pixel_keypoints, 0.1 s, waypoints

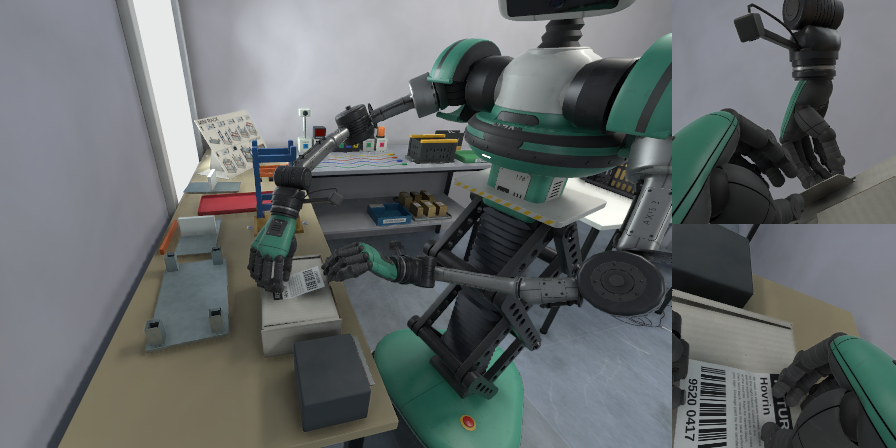R -115 121 639, -5 89 45, -27 42 -87, 23, tips 16 28 124, 21 66 125, 4 65 125, -13 66 121, -28 69 109. L -11 103 649, -91 41 -1, 33 75 57, 13, tips 15 -33 124, 21 -61 125, 5 -61 125, -12 -61 121, -28 -63 110. Base. Camera 501, 4 -88 -47

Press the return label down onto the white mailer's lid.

R443513511450578512441598503t498499501i500500500m500500500r500500500l500500500 L546537502497577499493564504t500499499i500500500m500500500r500500500l500500500 B500500500
